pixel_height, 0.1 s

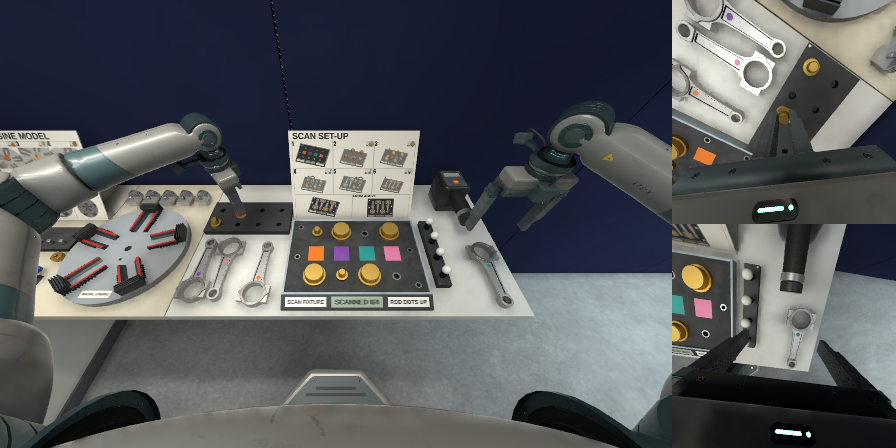R 417 447 372, 0 100 0, 100 0 0, 128. L -311 522 498, 1 100 0, -64 0 77, 20. Base. Head 0 50. Camera 602, 0 77 64, 100 0 0

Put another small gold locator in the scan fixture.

R496224154500500500500 L259208086500500500480 B500500500 E499500
